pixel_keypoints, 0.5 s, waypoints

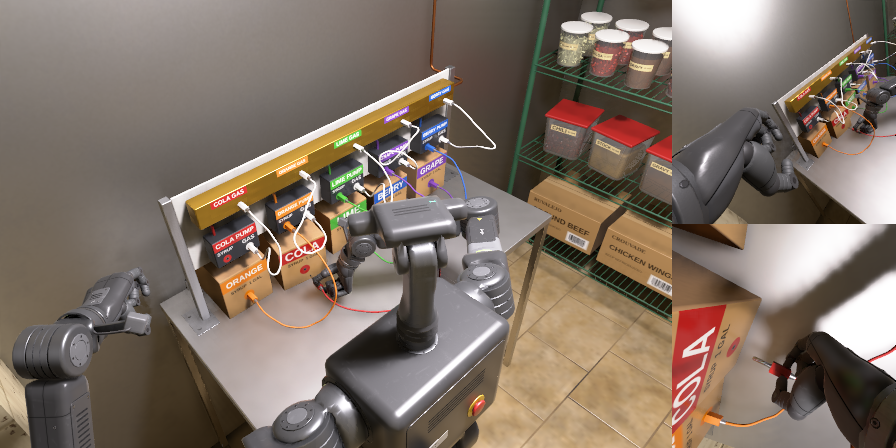R -55 185 1431, -84 52 14, 44 50 75, 4, tips 19 33 106, 18 59 108, 7 45 63, -11 43 56, -22 42 51. L -321 143 867, 24 39 89, 18 88 -43, 18, tips 17 -24 106, 17 -70 108, 6 -44 74, -10 -40 66, -21 -39 60. Base. Camera 1103, -6 -76 -64

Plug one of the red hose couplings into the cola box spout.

R511558510475588513477591509t500504497i501493497r500500500l500500500 L269594500314640499313605501t500500500i500500500m500500500r500500500l500500500 B500500500
